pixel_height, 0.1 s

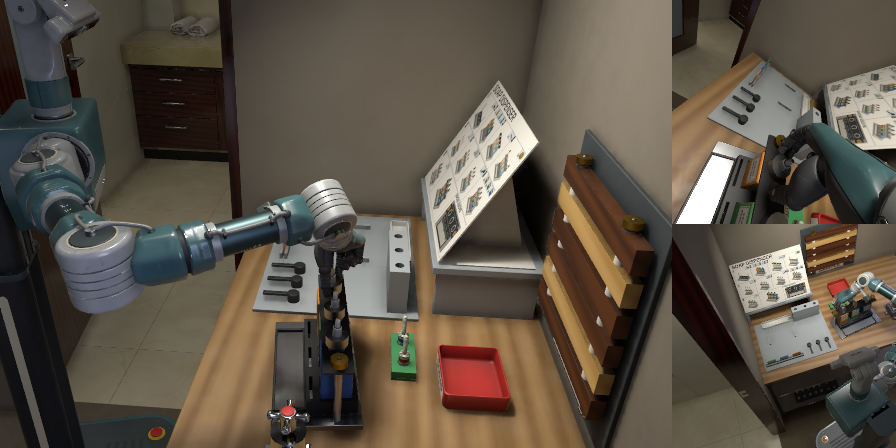R 5 598 904, 0 100 1, 20 -1 98, 41, tips 15 19 124, 24 75 125, 6 75 125, -10 40 66, -21 39 59. Base. Camera 750, 1 47 88, 100 -2 0

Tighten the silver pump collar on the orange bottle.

R330280151500470500496t500504500i500496500m500500500r500500501l500500500 B500500500
